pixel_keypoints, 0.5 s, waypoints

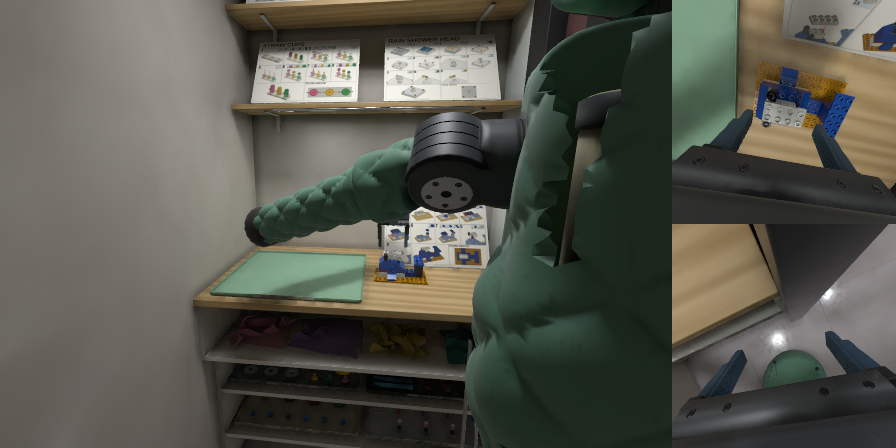R 585 264 861, 11 85 52, 95 7 -32, 110. L 210 72 1231, 1 98 21, 99 2 -16, 83. Base. Camera 472, 0 -98 -22

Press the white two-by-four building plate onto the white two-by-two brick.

R736600499695644499753657499 L558448419573500420543499421 B500500500
